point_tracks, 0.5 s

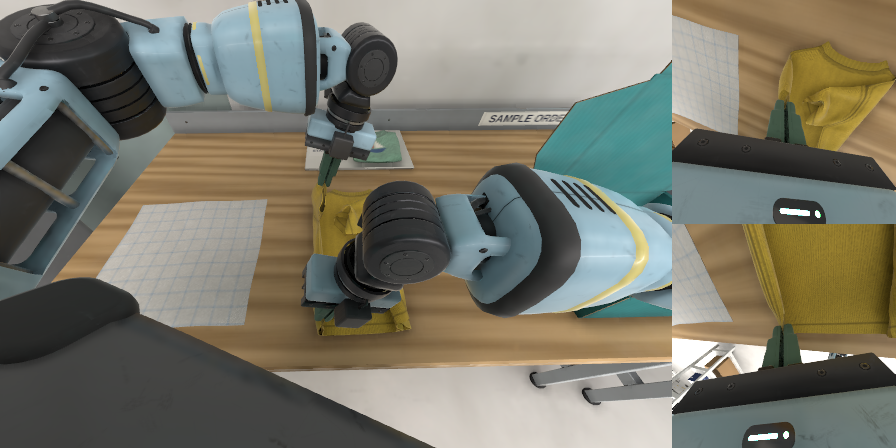R -18 135 354, -37 61 70, 93 20 31, 2. L -22 -90 463, -30 64 71, 95 15 26, 2. Base. Head 20 50. Camera 405, 0 -64 -76
0: (357.4, 275.8, 0.270)
1: (316.1, 310.6, 0.350)
2: (330.0, 311.8, 0.357)
10: (343.2, 120.6, 0.379)
11: (329.3, 179.0, 0.466)
12: (318.4, 176.7, 0.461)
base: (0.000, 0.000, 0.000)
head: (0.348, 0.871)

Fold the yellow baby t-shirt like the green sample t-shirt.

0: (380.9, 282.6, 0.286)
1: (325.3, 312.6, 0.358)
2: (336.8, 314.4, 0.367)
10: (375.2, 143.5, 0.414)
11: (347.3, 191.6, 0.497)
12: (338.6, 188.5, 0.489)
